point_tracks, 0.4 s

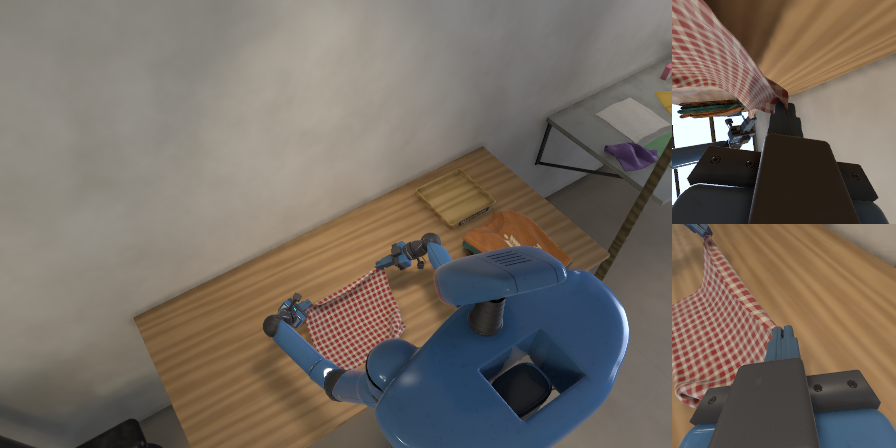R 170 159 2208, -81 40 42, -7 -79 61, 2. L -108 297 2105, 45 -20 87, -72 -66 22, 2. Base. Camera 2741, -3 -64 -77
0: (405.7, 252.1, 2.157)
1: (379.3, 266.3, 2.201)
2: (378.6, 261.6, 2.214)
10: (288.9, 314.5, 2.000)
11: (303.6, 301.4, 2.107)
12: (307.8, 305.5, 2.103)
base: (0.000, 0.000, 0.000)

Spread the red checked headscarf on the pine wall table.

0: (402.5, 251.6, 2.177)
1: (376.7, 265.9, 2.224)
2: (376.0, 260.6, 2.238)
10: (287.3, 312.7, 2.022)
11: (301.1, 299.9, 2.131)
12: (306.0, 304.5, 2.126)
